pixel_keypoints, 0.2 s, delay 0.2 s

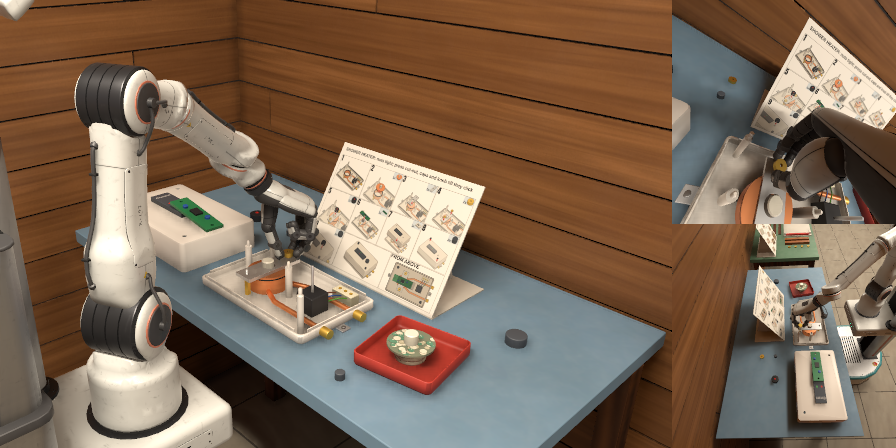R -111 58 1610, -2 91 41, 86 -19 47, 16, tips 21 46 176, 34 83 178, 9 84 178, -14 57 92, -30 56 83. Base. Camera 787, 2 -91 -41

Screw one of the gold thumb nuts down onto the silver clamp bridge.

R451464501448535507456536495t502518495i498491497m499492497r500500493l501501495 B500500500
